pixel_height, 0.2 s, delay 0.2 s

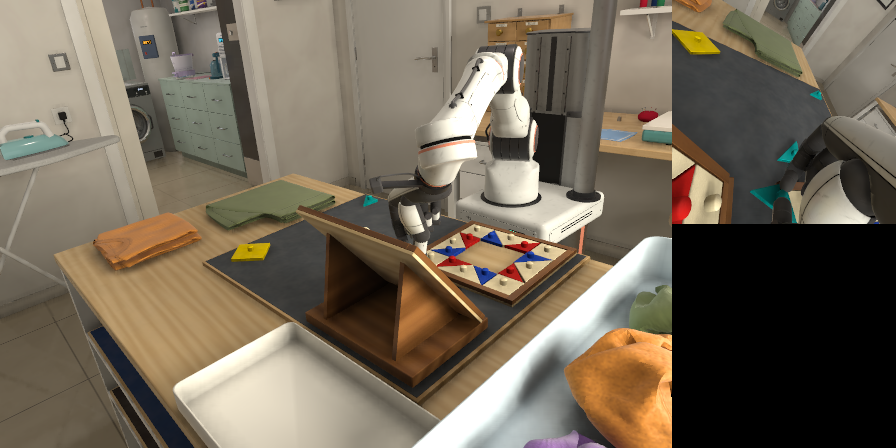R 104 459 857, 0 100 0, -20 1 98, 1, tips 24 49 154, 26 80 157, 9 62 96, -14 58 85, -30 58 77. Base. Camera 510, -4 40 92, 99 10 0

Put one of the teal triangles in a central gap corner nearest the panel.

R419250057501468501499t500502499i500498499m500500498r500501499l500500500 B500500500
